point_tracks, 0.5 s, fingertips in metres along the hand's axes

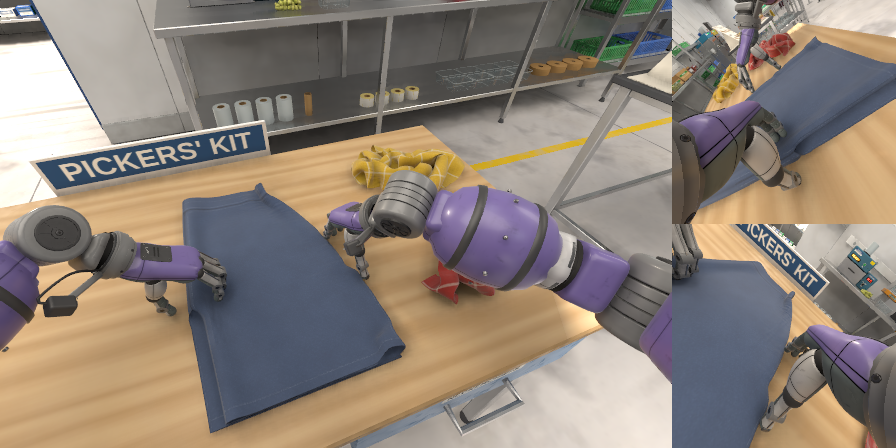R 19 54 609, -1 70 72, -55 -60 58, 96, tips 15 -13 123, 21 106 124, 4 106 125, -12 107 122. L -240 130 538, 1 70 71, -91 30 -29, 60, tips 15 -9 124, 21 -84 125, 4 -84 125, -13 -85 122. Base. Head -19 45. Camera 1290, 0 -71 -71
0: (346.9, 204.9, 0.522)
1: (363.1, 271.8, 0.575)
2: (328.5, 232.3, 0.642)
3 thumb: (0.015, -0.013, 0.123)
4 index: (0.021, 0.106, 0.124)
5 middle: (0.004, 0.106, 0.125)
6 ring: (-0.012, 0.107, 0.122)
10: (165.6, 255.2, 0.452)
11: (168.1, 308.8, 0.526)
12: (217.3, 291.2, 0.549)
13 thumb: (0.015, -0.009, 0.124)
14 index: (0.021, -0.084, 0.125)
15 middle: (0.004, -0.084, 0.125)
16 ring: (-0.013, -0.085, 0.122)
base: (0.000, 0.000, 0.000)
head: (-0.332, 0.787)

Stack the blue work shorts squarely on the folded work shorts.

0: (346.9, 202.0, 0.518)
1: (362.6, 268.9, 0.572)
2: (328.9, 230.7, 0.637)
3 thumb: (0.015, -0.008, 0.124)
4 index: (0.021, 0.101, 0.125)
5 middle: (0.004, 0.100, 0.125)
6 ring: (-0.012, 0.101, 0.122)
10: (161.0, 246.5, 0.439)
11: (152.9, 308.2, 0.506)
12: (222.8, 280.7, 0.543)
13 thumb: (0.015, 0.005, 0.124)
14 index: (0.021, -0.102, 0.125)
15 middle: (0.004, -0.104, 0.125)
16 ring: (-0.013, -0.099, 0.122)
